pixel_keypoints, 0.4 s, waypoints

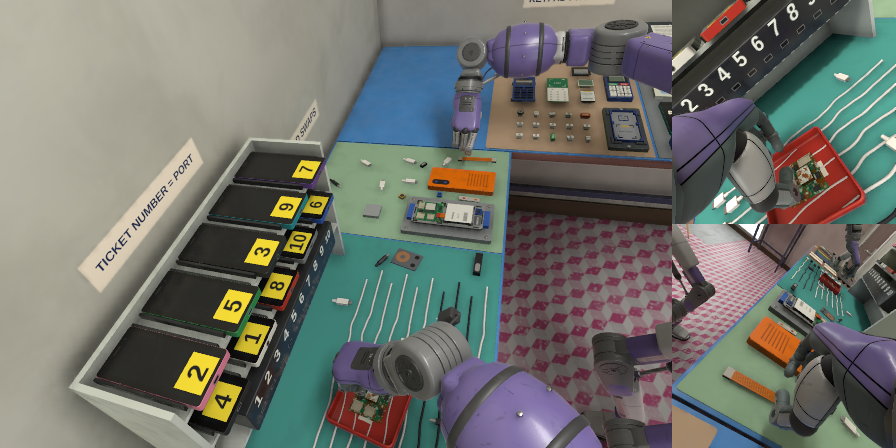R 334 -186 1068, 15 70 69, -30 70 -65, 9, tips 17 30 107, 18 64 108, 6 43 74, -10 40 66. L 52 251 669, 15 68 71, 88 24 -42, 12, tips 18 -28 107, 18 -66 108, 6 -44 74, -10 -40 66. Base. Camera 719, -15 -68 -71

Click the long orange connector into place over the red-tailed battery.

R633345525630399525629411521t500500500i499500500m500500500r500500500 L523681500542742498522728501t500500500m500500500r500500500 B500500500
